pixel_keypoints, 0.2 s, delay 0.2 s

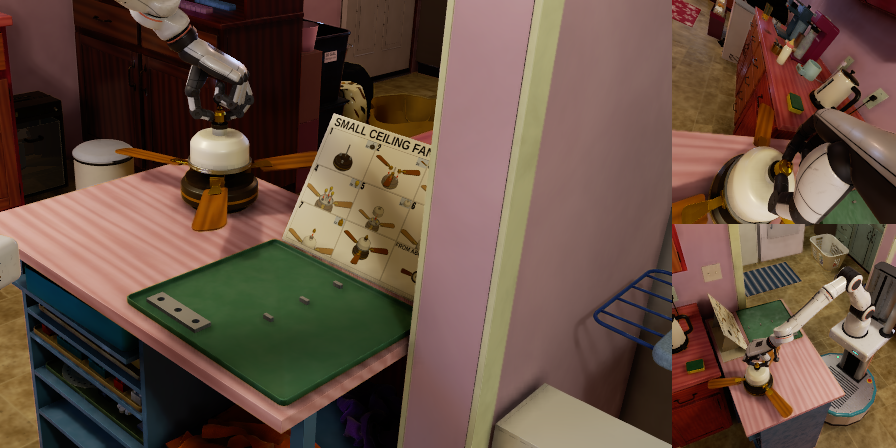R -250 -221 1802, -6 90 43, 96 -6 26, 10, tips 25 44 155, 25 85 156, 9 64 89, -14 61 79, -31 60 72. Base. Camera 765, 6 -90 -42

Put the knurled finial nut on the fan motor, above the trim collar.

R384266500380345504387348496t501505498i501494498m500500500r500500500l501500501 B500500500
